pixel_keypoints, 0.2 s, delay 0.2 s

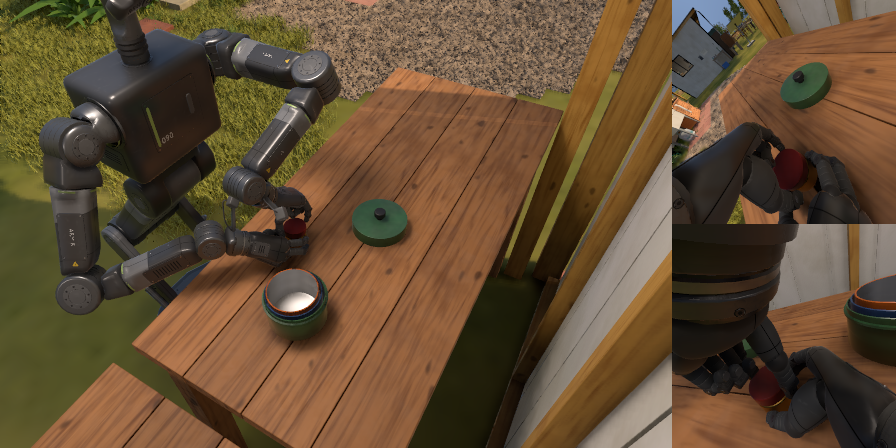R -108 35 1224, 46 -14 88, 84 38 -38, 49, tips 15 13 124, 24 78 125, 6 76 125, -10 43 56, -22 42 51. L -105 4 1207, 2 68 74, -74 51 -44, 42, tips 15 -8 125, 15 -86 125, 6 -44 74, -10 -40 66, -22 -40 59. Base. Camera 1792, -3 -68 -73

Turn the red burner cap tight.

R430532500449513498466525502t504544486i498477495m499480494r500500500l501499500 L454451500450509502466494499t500493500i500509500m500500500r500500499l500500500 B500500500
